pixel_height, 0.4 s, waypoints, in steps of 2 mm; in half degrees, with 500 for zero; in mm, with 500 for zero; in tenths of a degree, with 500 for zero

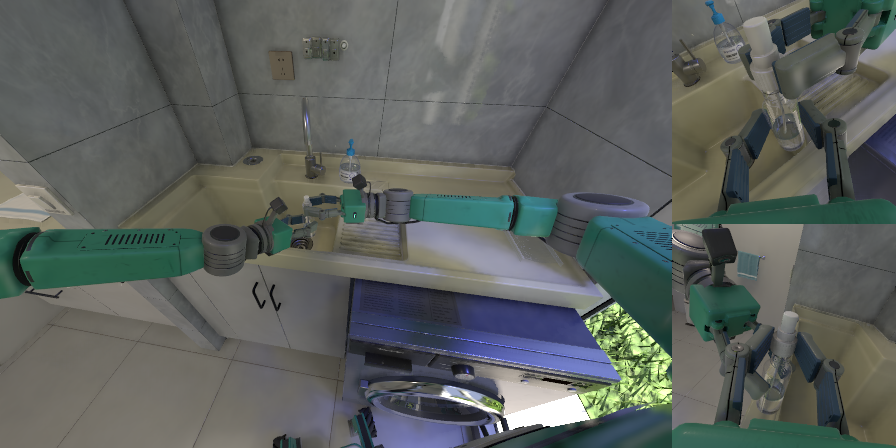R -66 339 431, -100 -1 -3, -3 0 100, 23. L -74 390 427, 60 35 72, 77 0 -64, 31. Base. Camera 1420, 0 68 73, 100 0 0

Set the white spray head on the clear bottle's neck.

R308206539500500500477 L306222515500500500469 B500500500
